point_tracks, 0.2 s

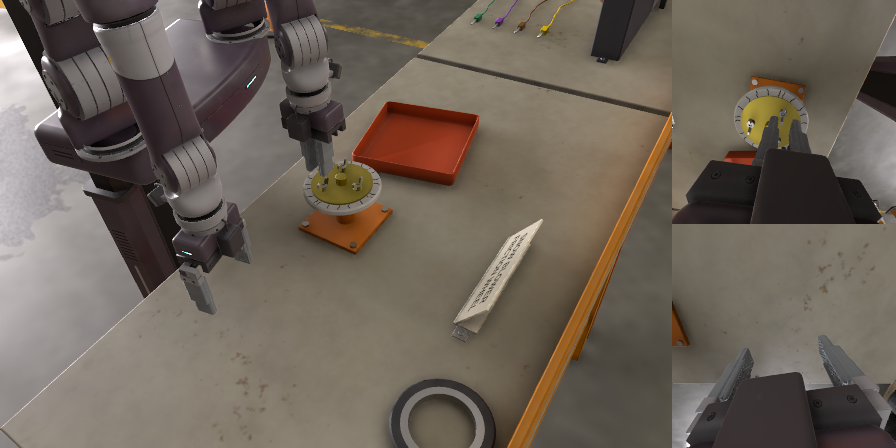R -167 83 854, 9 72 69, -40 66 -63, 94. L -29 -103 974, 10 72 69, -81 -35 48, 18. Base. Camera 750, -9 -72 -69
0: (203.9, 221.0, 0.771)
1: (243.0, 251.9, 0.890)
2: (203.0, 306.8, 0.818)
10: (309.5, 102.6, 0.892)
11: (309.7, 159.9, 0.983)
12: (327.3, 166.4, 0.965)
base: (0.000, 0.000, 0.000)

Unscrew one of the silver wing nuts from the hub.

0: (203.8, 220.8, 0.771)
1: (242.9, 251.8, 0.890)
2: (202.9, 306.6, 0.818)
10: (310.0, 105.3, 0.894)
11: (310.1, 162.2, 0.985)
12: (327.8, 168.7, 0.967)
